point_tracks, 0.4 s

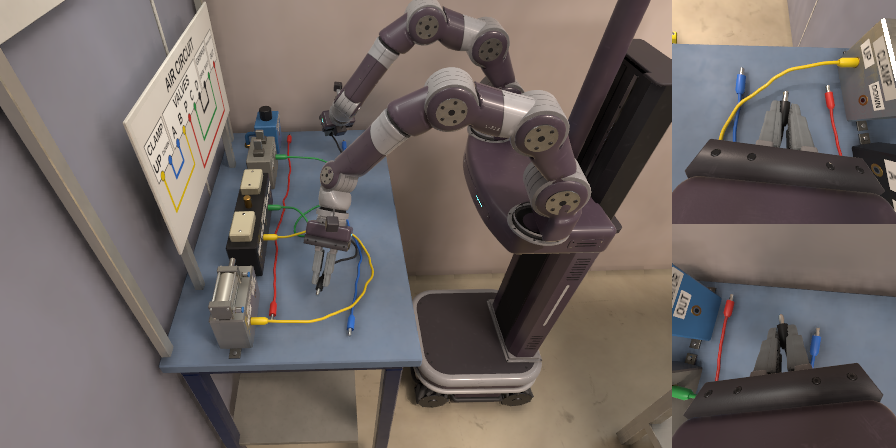R -19 -303 1335, -23 12 96, 94 -22 26, 14. L -32 120 901, -17 98 10, -97 -18 14, 14. Base. Camera 787, -2 -72 -70
0: (338.1, 115.4, 1.220)
1: (324.1, 130.1, 1.331)
2: (334.0, 128.4, 1.340)
10: (329.6, 224.0, 0.889)
11: (312.9, 276.4, 0.903)
12: (327.8, 279.5, 0.899)
base: (0.000, 0.000, 0.000)

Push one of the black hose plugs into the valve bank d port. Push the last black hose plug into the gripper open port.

0: (337.2, 111.4, 1.186)
1: (319.5, 130.9, 1.288)
2: (324.9, 129.3, 1.297)
10: (334.3, 199.6, 0.908)
11: (311.9, 246.3, 0.940)
12: (319.6, 250.1, 0.934)
